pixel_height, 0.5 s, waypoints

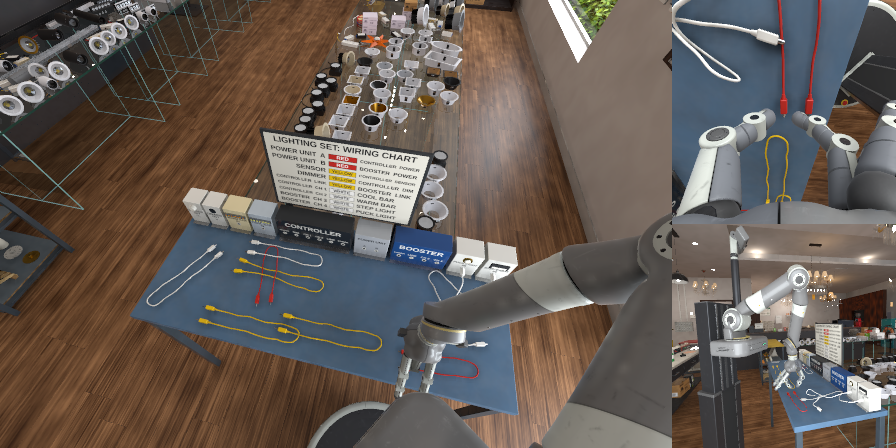R 215 906 217, -4 100 4, -20 3 -98, 22, tips 0 -24 176, 30 125 157, 0 21 177, -30 125 157. Base. Head 48 54. Camera 968, 0 81 59, 100 0 0

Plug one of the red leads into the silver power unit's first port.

R410351022500492500501t500500500i500500500m500501500r500500500
